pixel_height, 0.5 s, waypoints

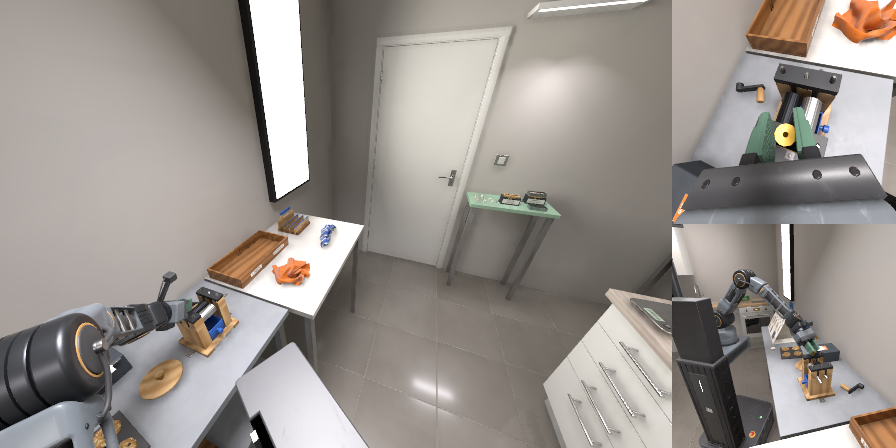R -490 577 499, -5 59 80, 100 -1 7, 24. Base. Head -130 29. Camera 772, 0 49 87, 100 0 0

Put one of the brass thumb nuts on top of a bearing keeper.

R182305192500540500476
